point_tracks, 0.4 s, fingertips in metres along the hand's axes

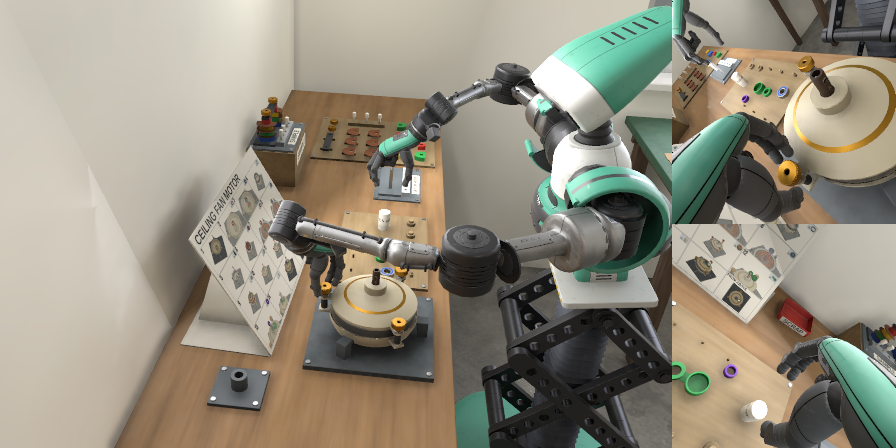R 139 -109 1677, -3 86 51, -100 -7 6, 56, tips 15 11 124, 24 82 125, 7 82 126, -10 40 66, -21 39 60. L -22 126 1370, -3 86 51, -56 41 -72, 34, tips 15 -22 125, 24 -71 125, 6 -71 125, -10 -40 66, -21 -39 59. Base. Camera 926, 3 -85 -52
0: (393.7, 135.9, 1.615)
1: (405.1, 180.9, 1.674)
2: (375.0, 178.8, 1.679)
3 thumb: (0.015, 0.011, 0.124)
4 index: (0.024, 0.082, 0.125)
5 middle: (0.007, 0.082, 0.126)
6 ring: (-0.010, 0.040, 0.066)
7 little: (-0.021, 0.039, 0.060)
10: (325.3, 234.5, 1.308)
11: (316.5, 290.4, 1.350)
12: (331.5, 277.8, 1.389)
13 thumb: (0.015, -0.022, 0.125)
14 index: (0.024, -0.071, 0.125)
15 middle: (0.006, -0.071, 0.125)
16 ring: (-0.010, -0.040, 0.066)
17 little: (-0.021, -0.039, 0.059)
base: (0.000, 0.000, 0.000)

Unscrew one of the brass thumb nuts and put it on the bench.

0: (393.6, 135.8, 1.616)
1: (405.0, 180.9, 1.675)
2: (374.8, 178.8, 1.680)
6 ring: (-0.010, 0.041, 0.066)
10: (325.1, 234.4, 1.309)
11: (317.9, 288.9, 1.355)
12: (329.6, 278.9, 1.386)
13 thumb: (0.015, -0.028, 0.125)
14 index: (0.024, -0.066, 0.125)
15 middle: (0.006, -0.066, 0.125)
17 little: (-0.022, -0.039, 0.059)
